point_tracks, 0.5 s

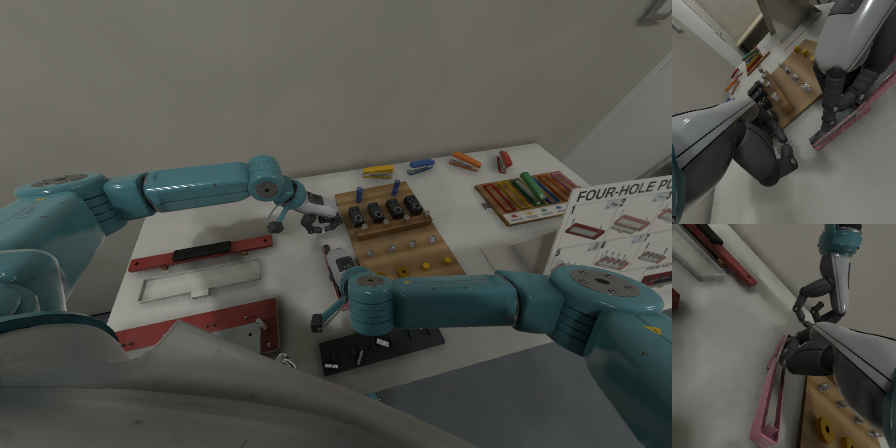R 4 128 546, -3 50 87, -26 -84 47, 0, tips 26 82 90, 21 110 122, 7 44 74. L -32 18 597, 0 60 80, -96 21 -16, 0, tips 18 -35 106, 19 -55 108, 6 -44 63. Base. Camera 533, 0 -60 -80
0: (338.8, 257.8, 0.442)
1: (337.6, 279.6, 0.542)
2: (335.4, 271.8, 0.551)
3: (0.026, 0.082, 0.090)
4: (0.021, 0.110, 0.122)
5: (0.007, 0.044, 0.074)
10: (320.6, 198.9, 0.501)
11: (319.2, 230.7, 0.595)
12: (326.5, 229.0, 0.599)
13: (0.018, -0.035, 0.106)
14: (0.019, -0.055, 0.108)
15: (0.006, -0.044, 0.063)
base: (0.000, 0.000, 0.000)

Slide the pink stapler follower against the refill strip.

0: (341.1, 264.8, 0.436)
1: (339.9, 286.3, 0.534)
2: (337.6, 278.3, 0.544)
3: (0.026, 0.084, 0.087)
4: (0.022, 0.107, 0.123)
10: (320.6, 198.9, 0.501)
11: (319.2, 230.7, 0.596)
12: (326.5, 229.0, 0.599)
13: (0.018, -0.039, 0.104)
14: (0.019, -0.051, 0.106)
15: (0.006, -0.045, 0.063)
